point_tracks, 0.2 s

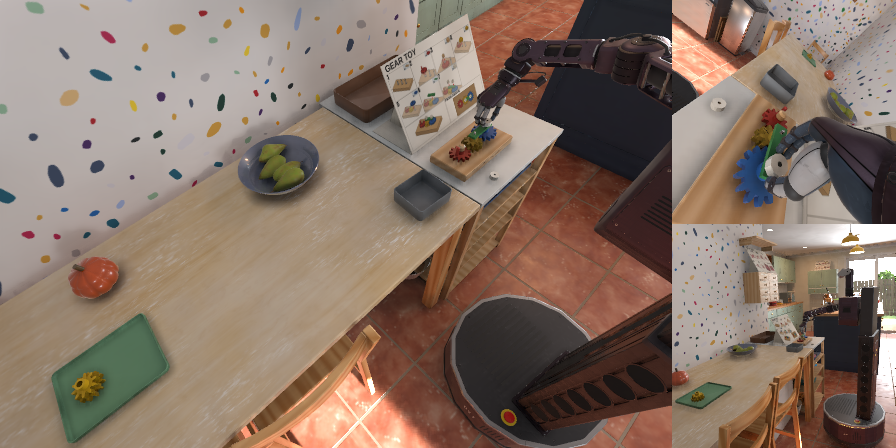R 481 -330 1054, 10 58 81, -87 45 -21, 31, tips 13 18 104, 20 61 105, 6 61 105, -8 34 51, -18 34 46. Base. Camera 809, -11 -58 -81
0: (497.2, 84.7, 0.957)
1: (492.4, 116.3, 1.059)
2: (480.0, 122.4, 1.048)
3: (0.013, 0.018, 0.104)
4: (0.020, 0.061, 0.105)
5: (0.006, 0.061, 0.105)
6: (-0.008, 0.034, 0.051)
7: (-0.018, 0.034, 0.046)
base: (0.000, 0.000, 0.000)

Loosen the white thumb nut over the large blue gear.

0: (497.0, 84.8, 0.957)
1: (493.3, 117.0, 1.057)
2: (478.9, 121.8, 1.051)
3: (0.013, 0.017, 0.104)
5: (0.005, 0.061, 0.105)
6: (-0.009, 0.034, 0.053)
7: (-0.018, 0.033, 0.048)
